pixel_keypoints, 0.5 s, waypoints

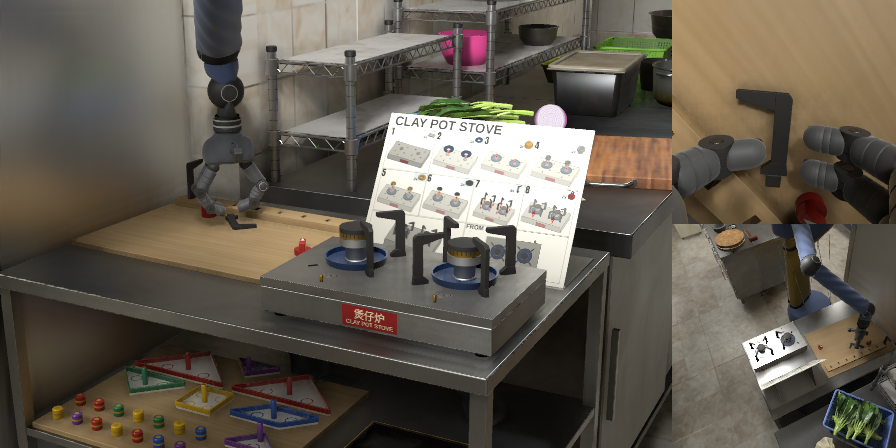R -227 -27 2249, 1 96 29, -96 10 -28, 28, tips 0 -26 159, 15 24 160, -15 24 160. Base. Camera 1450, -2 -96 -29

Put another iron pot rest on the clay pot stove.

R395421504410498504385502503t500500500i500500500m500500500 B500500500
